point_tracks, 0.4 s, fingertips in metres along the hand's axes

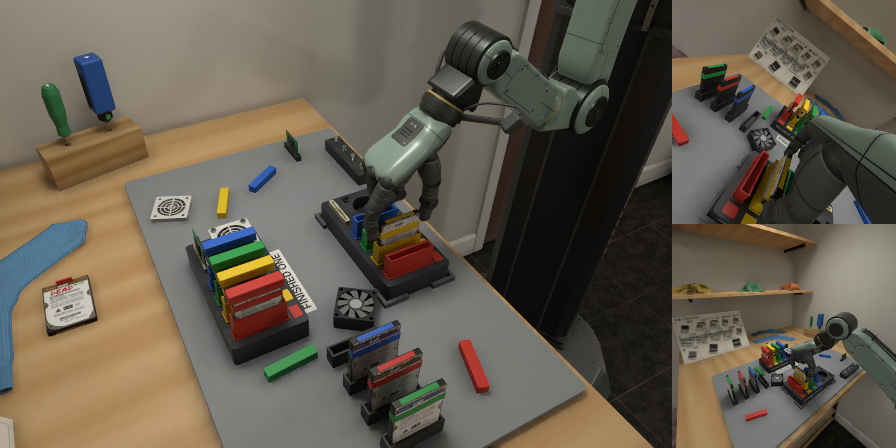R 96 -5 824, 1 77 63, -88 30 -36, 49, tips 19 10 149, 19 103 150, 8 54 77, -13 51 68. Base. Camera 649, 0 -76 -65
0: (403.6, 151.9, 0.748)
1: (417.1, 212.8, 0.836)
2: (378.7, 226.5, 0.812)
3 thumb: (0.019, 0.010, 0.149)
4 index: (0.019, 0.103, 0.150)
5 middle: (0.008, 0.054, 0.077)
6 ring: (-0.013, 0.051, 0.068)
base: (0.000, 0.000, 0.000)

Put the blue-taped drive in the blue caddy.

0: (401.8, 141.9, 0.694)
1: (421.0, 206.3, 0.786)
2: (370.2, 224.3, 0.755)
3 thumb: (0.019, -0.001, 0.149)
4 index: (0.019, 0.114, 0.150)
5 middle: (0.008, 0.052, 0.088)
6 ring: (-0.013, 0.049, 0.078)
